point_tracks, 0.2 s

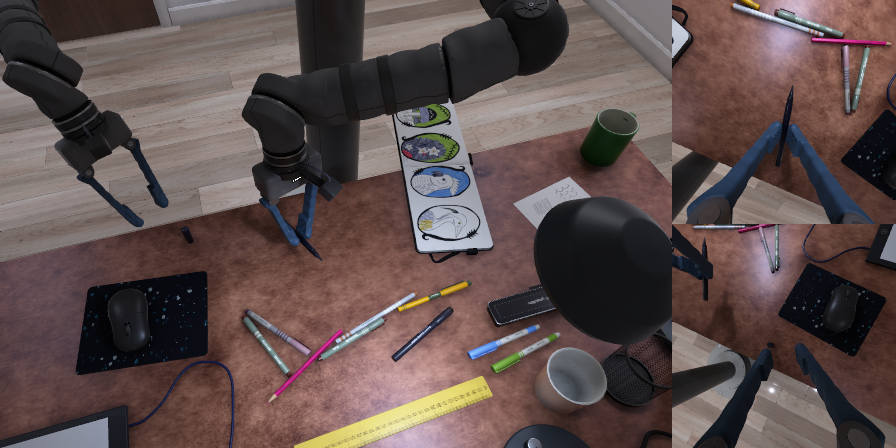R -321 -27 827, 34 72 60, -66 64 -39, 36. L -66 15 844, 5 69 72, -80 46 -39, 8. Camera 772, -1 -58 -82
0: (101.3, 149.6, 0.755)
1: (158.7, 197.0, 0.838)
2: (132.0, 217.5, 0.816)
10: (288.4, 179.5, 0.757)
11: (289.8, 235.6, 0.838)
12: (303.2, 228.0, 0.849)

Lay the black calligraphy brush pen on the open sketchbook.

0: (116.3, 155.3, 0.777)
1: (173.2, 200.3, 0.857)
2: (149.2, 221.6, 0.832)
10: (300.9, 179.6, 0.756)
11: (302.2, 237.8, 0.833)
12: (313.0, 234.0, 0.839)
